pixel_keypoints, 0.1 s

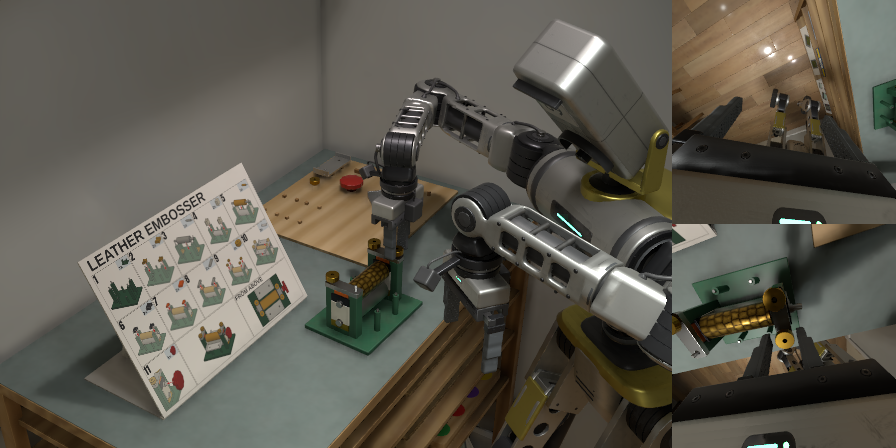R 116 46 1698, 1 86 51, 58 -42 70, 34. L 189 161 1252, 0 86 51, -32 -48 81, 110. Base. Camera 1045, -1 -86 -51

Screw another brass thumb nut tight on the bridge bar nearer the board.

R561452500558545498559523503 L638563500 B500500500
